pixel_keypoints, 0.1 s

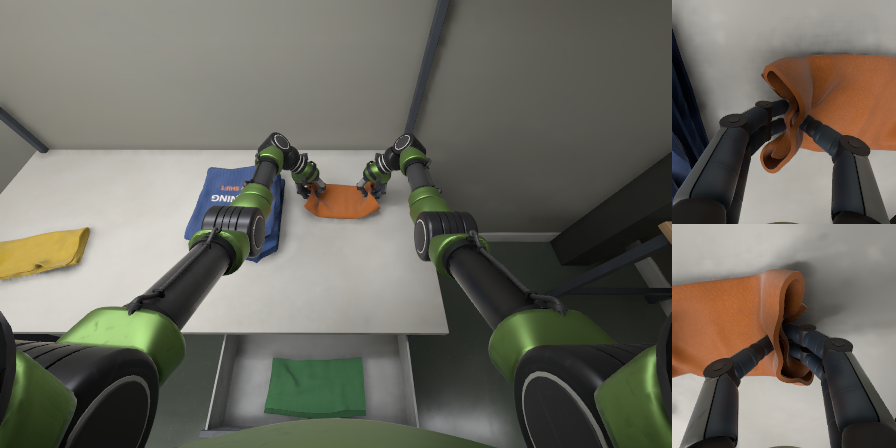R 124 -107 988, -9 50 86, 100 6 7, 5, tips 0 -15 145, 12 6 146, -12 7 147. L -89 -107 988, 9 51 86, 100 -3 -9, 4, tips 0 19 144, 12 -3 146, -12 -3 146. Base. Head 0 57. Camera 1619, 0 -54 -84

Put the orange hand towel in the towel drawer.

R541411469532446472535447472t500529485i500478488m500477488 L467411469476446472471446472t500474487i500521487m500521488 B500500500
